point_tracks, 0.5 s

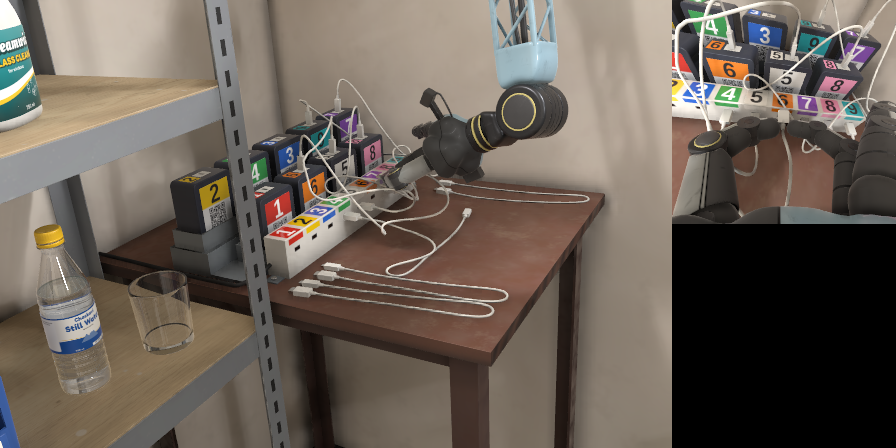R 103 -90 1241, -68 28 68, 52 -47 71, 8, tips 0 -17 158, 30 117 164, 0 14 160, -30 126 156. Base. Camera 484, -9 -92 -37
0: (447.8, 147.4, 1.159)
1: (390.1, 174.7, 1.231)
2: (397.6, 168.0, 1.251)
3: (0.000, -0.017, 0.158)
4: (0.030, 0.117, 0.164)
5: (0.000, 0.014, 0.160)
6: (-0.030, 0.126, 0.156)
base: (0.000, 0.000, 0.000)

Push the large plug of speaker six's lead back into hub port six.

0: (455.2, 177.2, 1.181)
1: (392.8, 191.5, 1.247)
2: (398.1, 187.4, 1.262)
3: (0.000, -0.003, 0.150)
4: (0.030, 0.122, 0.159)
5: (0.000, -0.009, 0.146)
